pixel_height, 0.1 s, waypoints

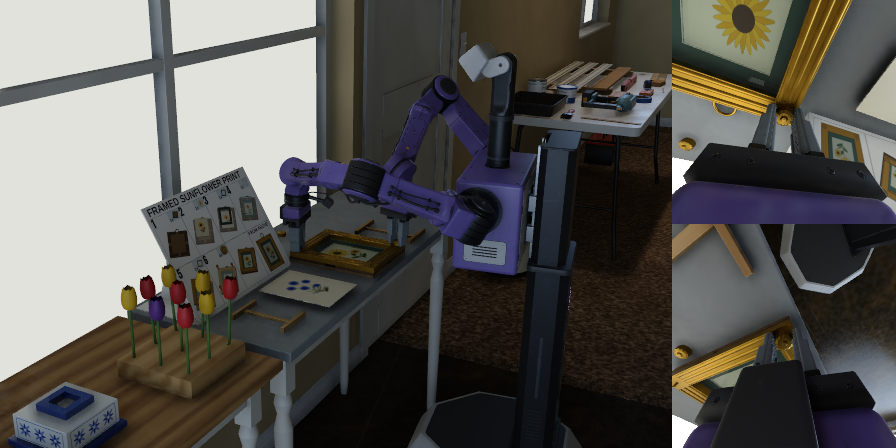R 179 836 2215, 0 100 0, 72 0 -70, 26. L -105 836 2168, 0 100 0, -31 0 -95, 24. Base. Camera 881, 0 34 94, 100 0 0

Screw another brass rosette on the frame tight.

R396239044500445500505 L296245045500444500505
